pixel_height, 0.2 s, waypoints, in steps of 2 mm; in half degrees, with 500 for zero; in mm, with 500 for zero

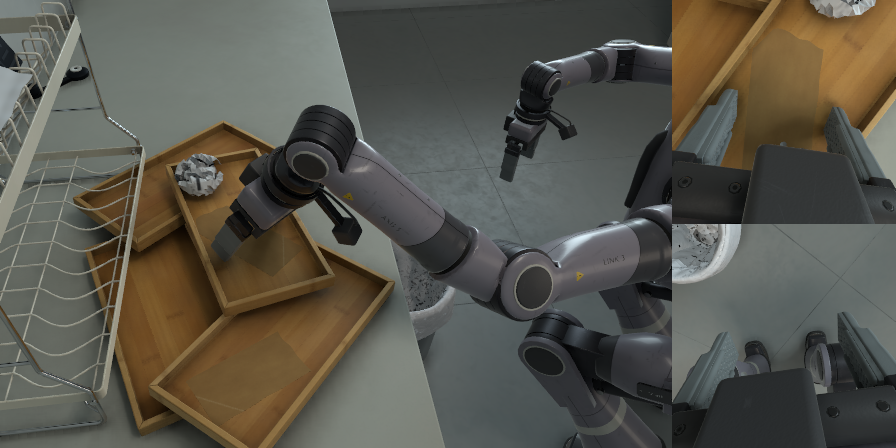R 407 825 1027, 0 100 0, 61 0 79, 94. L -109 541 535, -46 85 26, 60 8 79, 82. Camera 1391, 0 70 71, 100 0 0

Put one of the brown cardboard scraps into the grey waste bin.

R517162283 L248229425501500500460
